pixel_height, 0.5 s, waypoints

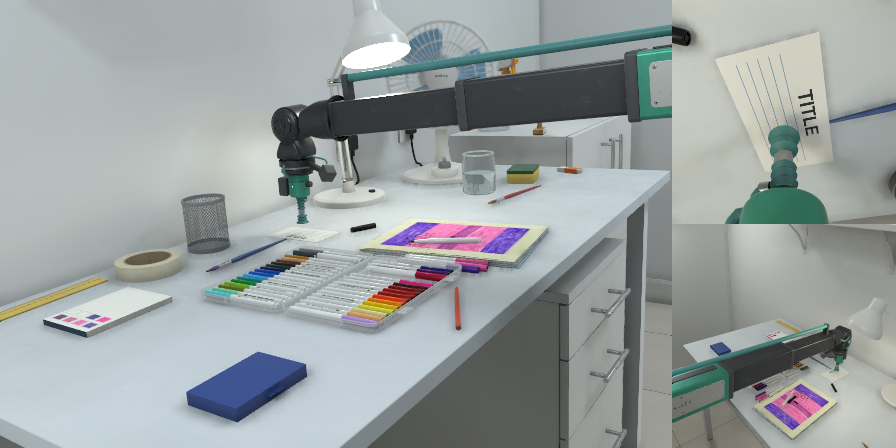R -91 321 1314, 0 100 0, -59 0 -81, 40. Camera 346, -2 24 97, 100 8 0

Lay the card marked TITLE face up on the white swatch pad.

R303234001500500500460
